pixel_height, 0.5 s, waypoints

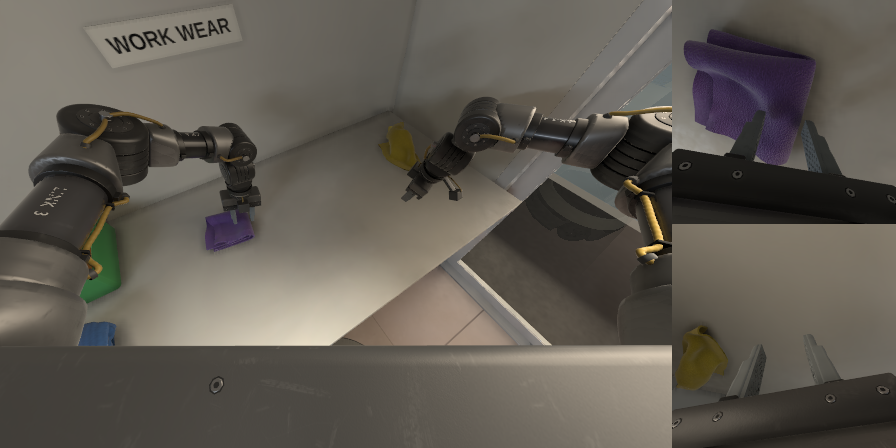R 231 522 475, -12 94 32, -59 20 -79, 46. L -317 626 446, -23 97 -11, 88 25 41, 44. Base. Head 0 56. Camera 668, 0 83 56, 100 0 0

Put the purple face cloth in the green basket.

R409190146 L245221018500500499500 B500500500
